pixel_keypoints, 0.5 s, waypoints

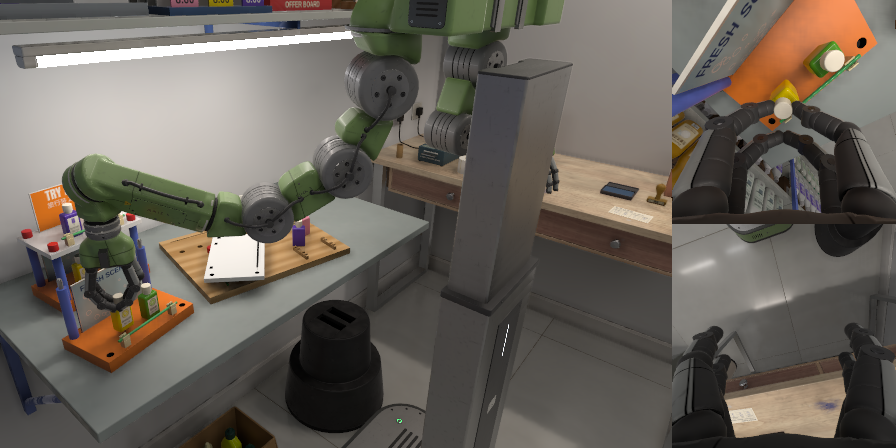R 630 -138 1577, -2 90 44, -59 -36 72, 126, tips 18 -74 147, 18 74 147, -18 74 147, -18 -74 147. L -427 151 957, -3 90 44, 96 -10 26, 13, tips 18 13 146, 18 -16 146, -18 -6 143, -18 5 143. Base. Camera 677, 2 -90 -44

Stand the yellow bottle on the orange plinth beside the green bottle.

R700381500m500500500r500500500 L273542507290620505278622509t500485494i500523490m500511495r500488494 B500500500
